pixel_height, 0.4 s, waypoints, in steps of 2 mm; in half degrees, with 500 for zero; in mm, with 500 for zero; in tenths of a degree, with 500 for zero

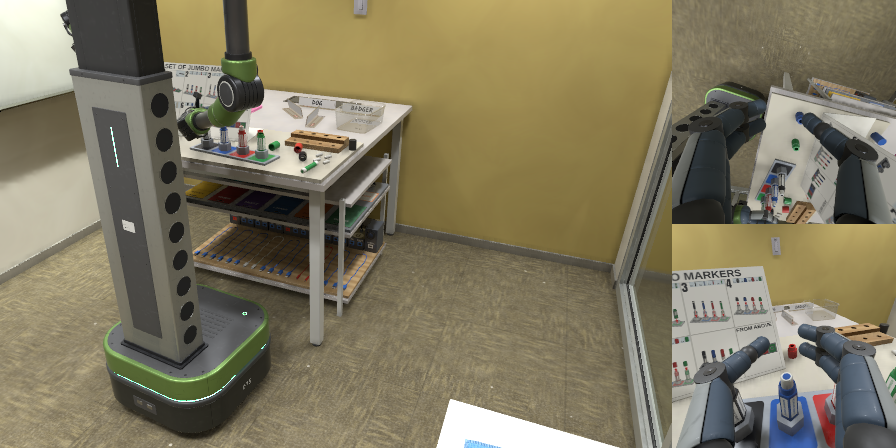R -413 506 1926, 53 0 85, 85 -2 -53, 31, tips 0 -25 146, 12 23 146, -12 24 146. L -881 431 2029, 0 100 0, 21 0 98, 39, tips 0 29 146, 12 -27 147, -12 -27 147. Base. Camera 1437, 1 45 89, 100 -2 0

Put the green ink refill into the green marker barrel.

R232107466492494507495t500504498i500498499m500497500 L099079503500500500499t500500500i500499499m500500499 B500499500
